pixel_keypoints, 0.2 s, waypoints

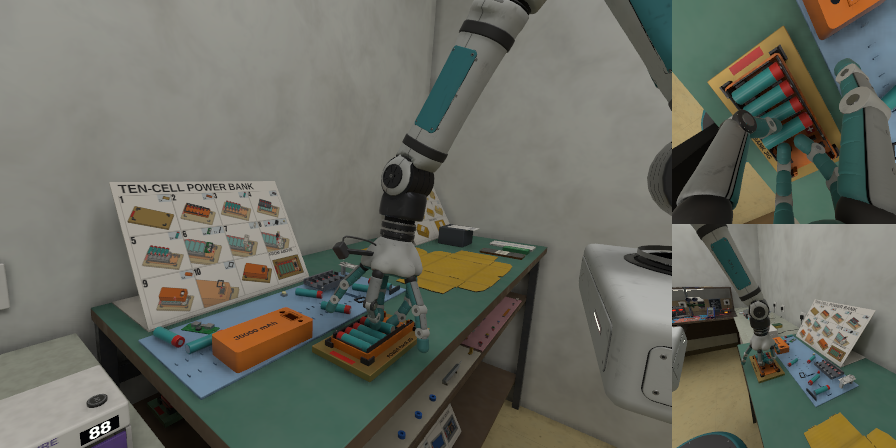R 80 171 585, -17 98 9, 57 2 82, 23, tips 0 -18 145, 90 -29 145, 12 17 146, -12 16 146, -89 -29 145. Base. Camera 305, 3 -99 -16

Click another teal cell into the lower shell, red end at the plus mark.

R556542499537645496550636503t500492503i501500500m500500501r499501500l499500500 B500501500
